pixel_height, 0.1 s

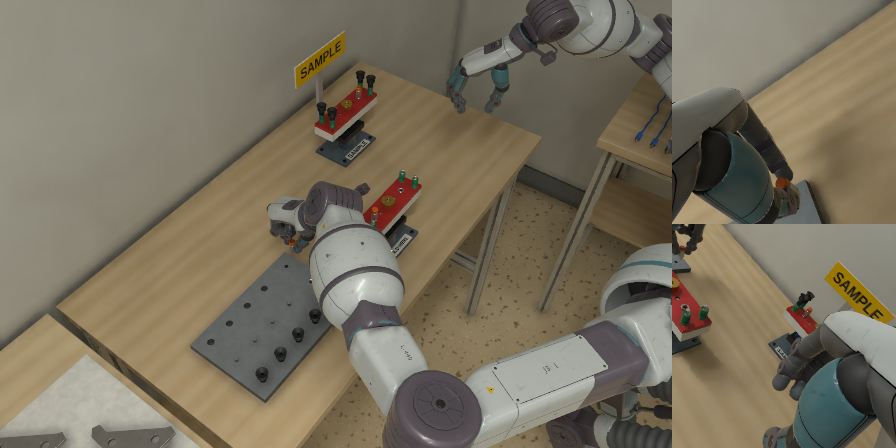R 315 884 1145, 0 100 0, -98 0 19, 40, tips 22 27 153, 34 88 155, 9 89 154. L -97 1042 870, -5 100 4, 80 7 -60, 0, tips 21 -43 153, 24 -71 155, 9 -55 79. Camera 1123, 0 75 66, 100 0 0

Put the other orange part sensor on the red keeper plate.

R475103239500500500501t500500500m500500500 L306222105500500500501t501490497i502510497m500500500
